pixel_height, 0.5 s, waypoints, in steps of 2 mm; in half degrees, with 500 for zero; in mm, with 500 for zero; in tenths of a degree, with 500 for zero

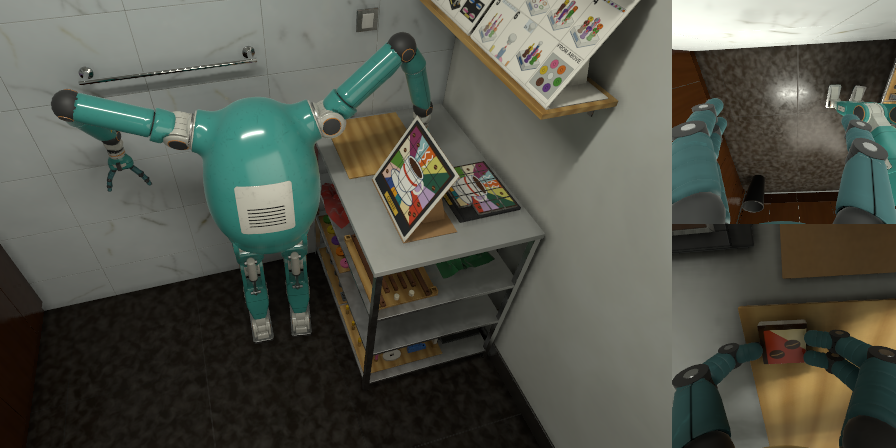R 326 1231 1551, 0 100 0, -96 0 -27, 41, tips 0 -31 131, 12 28 131, -12 28 131. L -803 1298 1456, 0 100 0, 98 0 18, 126, tips 0 75 145, 12 -74 147, -12 -74 147. Base. Camera 2109, 1 72 69, 100 -1 0

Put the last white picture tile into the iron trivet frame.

R415154445500501500485t500505497i500496499m500497499 L128183406
